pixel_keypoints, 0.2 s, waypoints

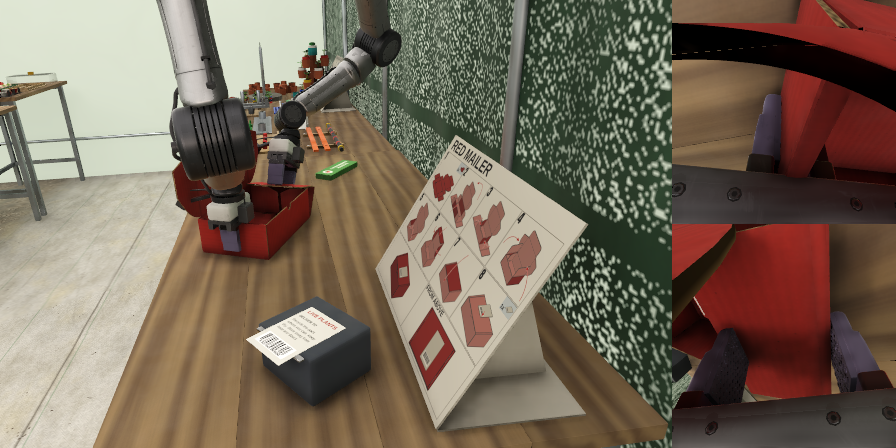R -141 -105 1280, -12 99 -11, 29 14 95, 65. L -219 42 1076, 4 92 39, 31 -38 87, 9. Base. Camera 1277, -4 -92 -39

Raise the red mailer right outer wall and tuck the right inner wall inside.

R444367466434438484447440480 L392455503401530499397537506 B500500500
